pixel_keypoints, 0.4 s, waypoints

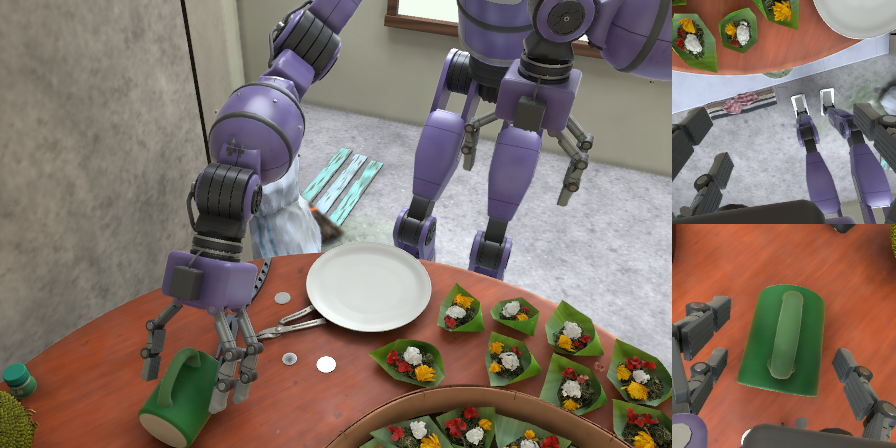R -186 203 693, -20 98 -3, -92 -18 34, 108. L 262 -65 805, -1 77 64, -90 -28 33, 128. Camera 1403, 1 -77 -64

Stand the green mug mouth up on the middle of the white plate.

R372614508395774508313732507 L696321500628413500729452500
